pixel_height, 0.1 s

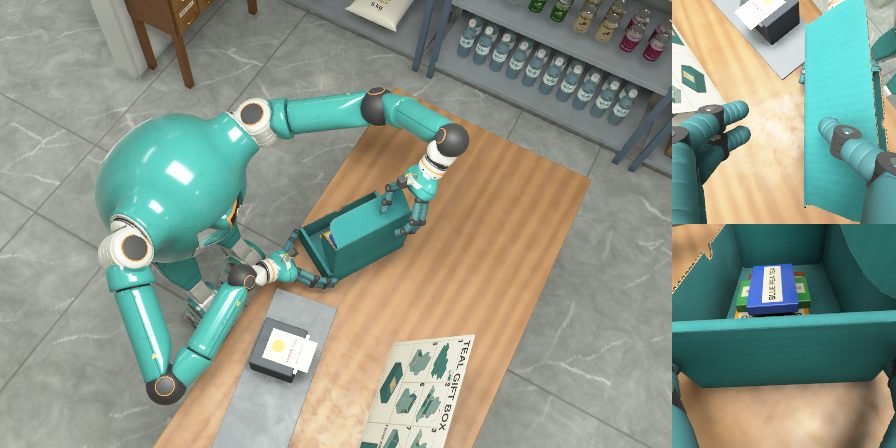R 10 1532 666, 77 44 46, 51 0 -86, 126, tips 0 -86 138, 12 87 138, -12 85 139. L 185 1290 657, -45 79 -41, -49 16 85, 56, tips 0 37 146, 12 -36 147, -12 -36 147. Base. Camera 1572, 4 89 45, 100 -4 0

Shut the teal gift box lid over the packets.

R316255041t500510505i500492504m500490505 L387213273503500502499t500500500i500500500m500500500 B500500500
